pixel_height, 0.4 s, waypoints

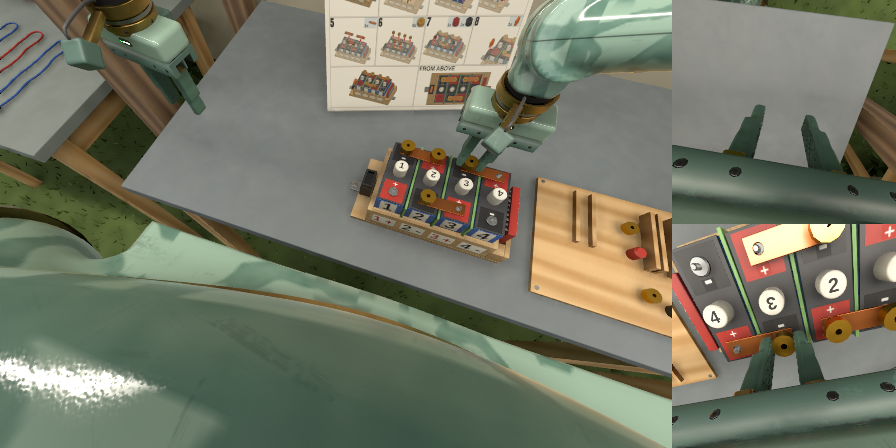R 237 385 279, 0 100 0, -93 0 36, 23. L -249 323 354, 0 100 0, -89 0 45, 42. Base. Head 19 68. Camera 497, 0 92 38, 100 0 0

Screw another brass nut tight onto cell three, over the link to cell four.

R471160112500607500477 L183099174
